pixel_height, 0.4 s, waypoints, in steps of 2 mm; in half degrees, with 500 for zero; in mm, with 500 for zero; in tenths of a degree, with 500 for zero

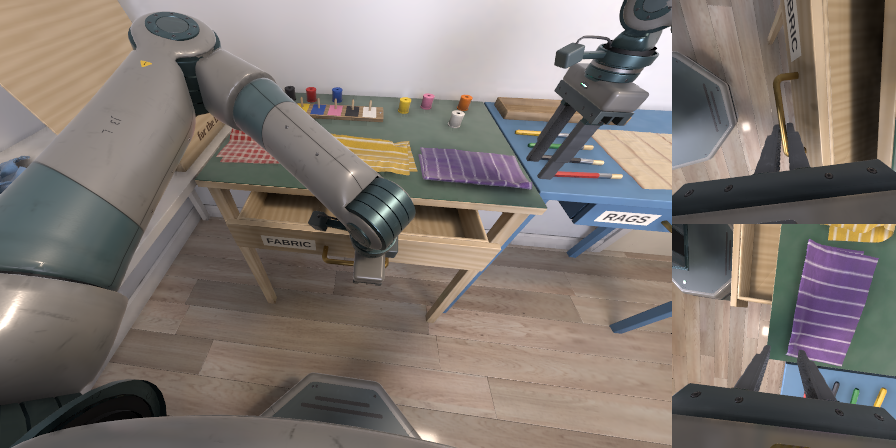R 428 308 427, 0 100 0, 12 0 99, 50. L 62 471 284, 4 95 30, 11 -30 95, 12. Base. Camera 1192, 0 76 65, 100 0 0

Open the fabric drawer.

R540163442 L362285360482501502488 B500500500
